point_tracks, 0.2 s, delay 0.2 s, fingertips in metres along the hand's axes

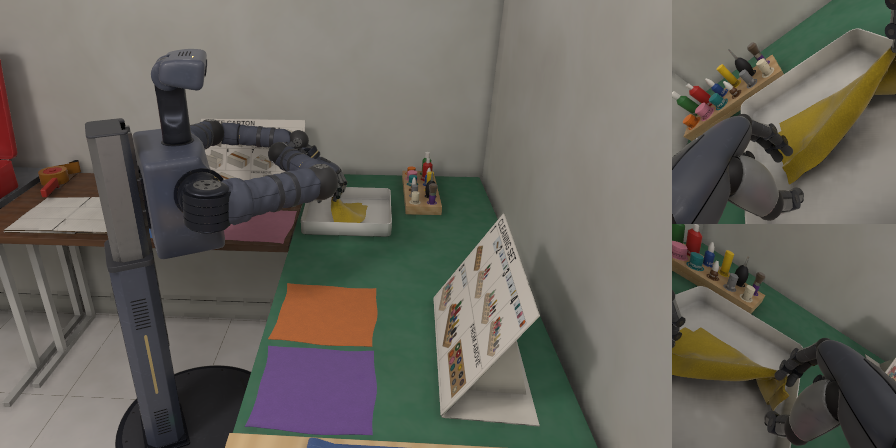R -30 -86 1799, 22 81 55, 97 -16 -16, 37, tips 15 21 124, 24 73 126, 7 73 125, -10 40 66, -22 39 59. L -15 -115 1978, 8 94 34, -100 5 8, 38, tips 15 -20 125, 24 -73 126, 6 -73 125, -10 -41 66, -21 -39 59. Base. Camera 842, -1 -89 -45
0: (317.2, 165.5, 1.734)
1: (317.5, 198.3, 1.804)
2: (334.3, 195.5, 1.795)
3 thumb: (0.015, 0.021, 0.124)
4 index: (0.024, 0.073, 0.126)
5 middle: (0.007, 0.073, 0.125)
6 ring: (-0.010, 0.040, 0.066)
7 little: (-0.022, 0.039, 0.059)
10: (328.1, 159.3, 1.937)
11: (322.8, 191.9, 1.981)
12: (338.8, 191.1, 1.976)
13 thumb: (0.015, -0.020, 0.125)
14 index: (0.024, -0.073, 0.126)
15 middle: (0.006, -0.073, 0.125)
16 ring: (-0.010, -0.041, 0.066)
17 little: (-0.021, -0.039, 0.059)
base: (0.000, 0.000, 0.000)

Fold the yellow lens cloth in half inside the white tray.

0: (317.2, 165.5, 1.734)
1: (317.5, 198.3, 1.804)
2: (334.2, 195.5, 1.795)
3 thumb: (0.016, 0.021, 0.125)
4 index: (0.024, 0.073, 0.125)
6 ring: (-0.010, 0.040, 0.065)
7 little: (-0.021, 0.039, 0.059)
10: (327.6, 168.4, 1.949)
11: (321.7, 200.5, 1.993)
12: (337.6, 199.9, 1.989)
14 index: (0.023, -0.074, 0.126)
17 little: (-0.021, -0.040, 0.059)
